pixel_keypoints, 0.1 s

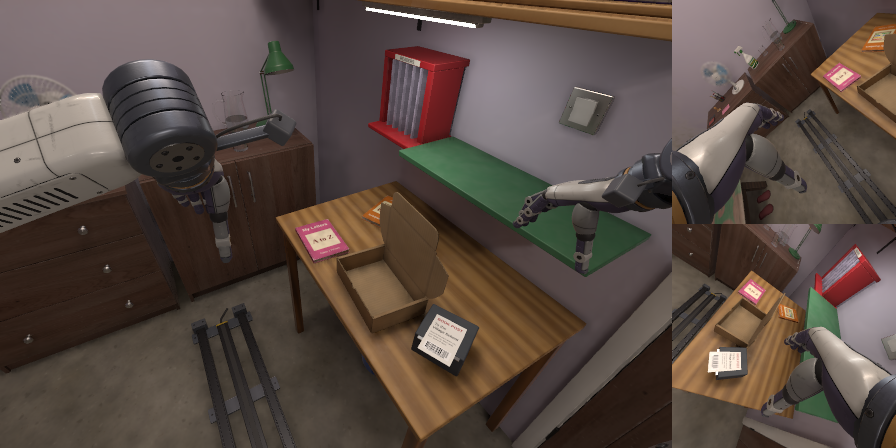R 349 29 529, 0 78 62, -36 -58 73, 96, tips 15 -12 123, 21 106 124, 4 106 125, -13 107 122, -28 104 102. L -167 5 470, 0 79 62, 36 58 -73, 96, tips 15 12 123, 21 -106 124, 4 -106 125, -13 -107 122, -28 -104 102. Base. Head -21 38. Camera 757, 0 -78 -62

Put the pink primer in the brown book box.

R745430501743560501683495501 L363389501 B524503461
